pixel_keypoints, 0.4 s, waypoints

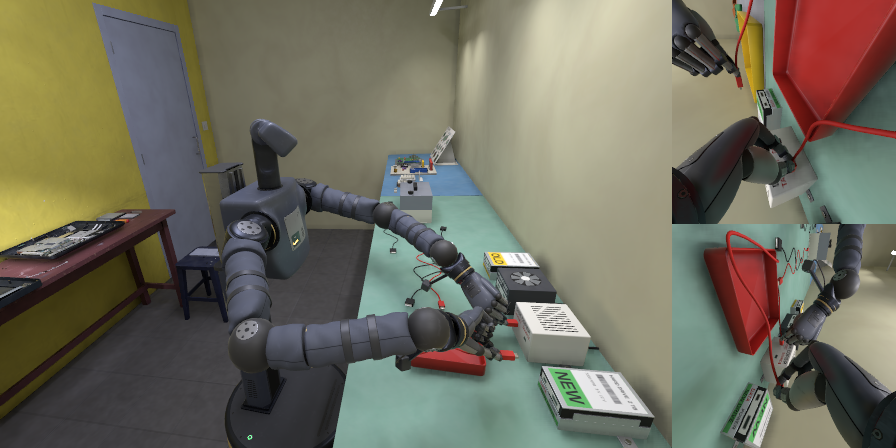R 326 263 689, 82 57 8, 18 -38 91, 0, tips 15 37 125, 16 54 126, 6 44 67, -10 41 60, -21 40 54. L 430 246 860, 80 57 18, 11 -43 90, 0, tips 15 -39 125, 17 -51 125, 6 -45 63, -10 -43 56, -22 -42 51. Base. Camera 627, -6 -93 -37

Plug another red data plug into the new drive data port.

R612642501659697497656683505t500506498i501494498m500500499r500500499l500500500 L634605505667637506669645506t501488496i501510497m500500500r500500499l501500500
